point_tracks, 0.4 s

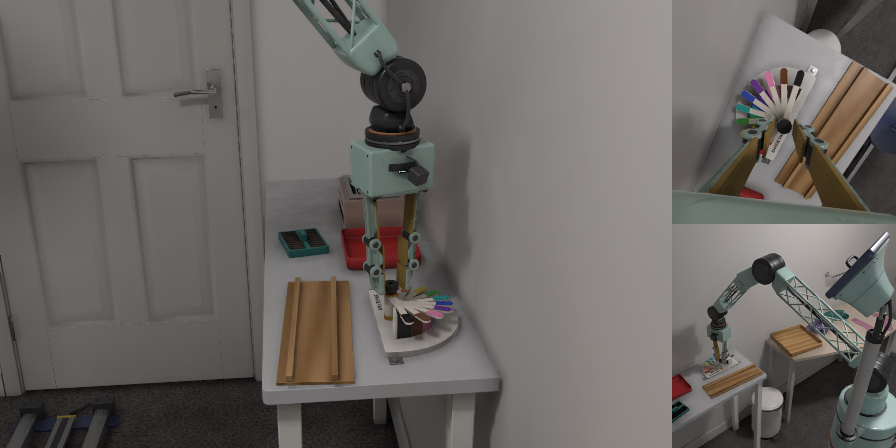R 96 91 1346, 2 94 35, -92 15 -36, 36. Base. Camera 649, -2 -94 -35
0: (390.6, 210.5, 1.305)
1: (404.4, 272.8, 1.356)
2: (375.5, 278.4, 1.336)
base: (0.000, 0.000, 0.000)

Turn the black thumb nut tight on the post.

0: (390.5, 210.2, 1.305)
1: (396.7, 269.4, 1.369)
2: (383.1, 281.3, 1.323)
